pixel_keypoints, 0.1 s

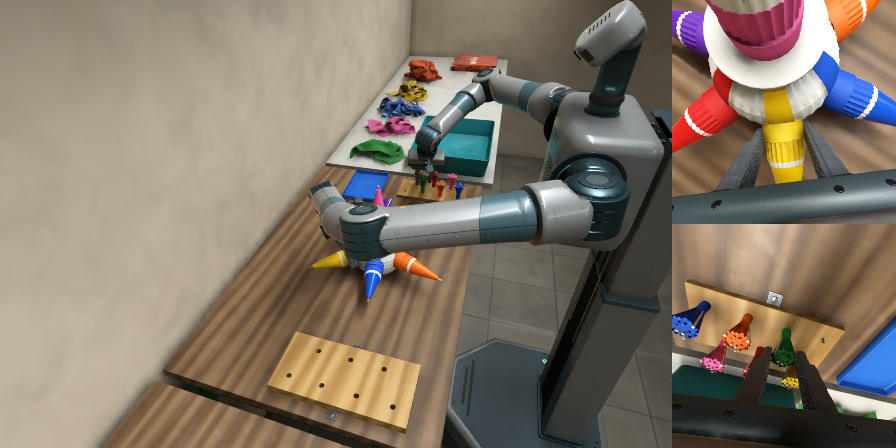R 348 -179 1647, 13 44 89, -98 -6 17, 36. L 42 107 1314, 29 72 63, 34 54 -77, 55. Base. Camera 930, -5 -81 -59

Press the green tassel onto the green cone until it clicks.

R587394490590423490579422488 L504514489521561497509544489 B500500500
